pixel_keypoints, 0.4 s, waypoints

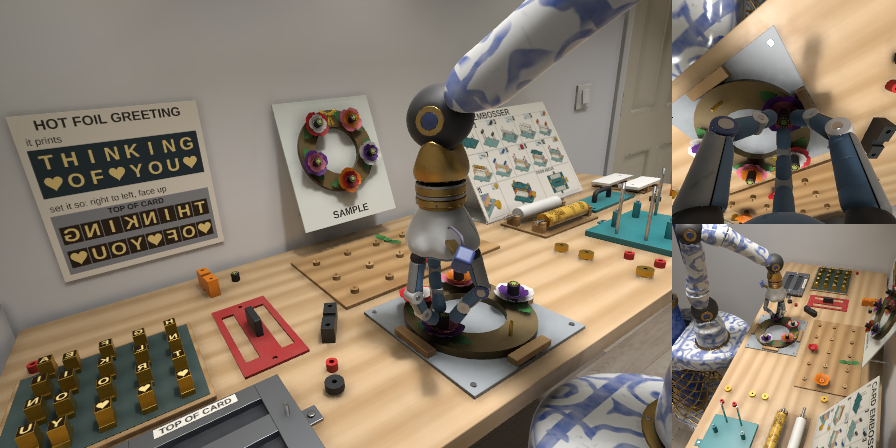R 143 116 508, 10 94 32, -86 -8 51, 16, tips 0 -18 146, 14 8 146, -13 7 146. Base. Camera 344, -9 -94 -32

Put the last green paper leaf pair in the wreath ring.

R604466546615586566585583544t500501501i502501500m497502501 B500500500
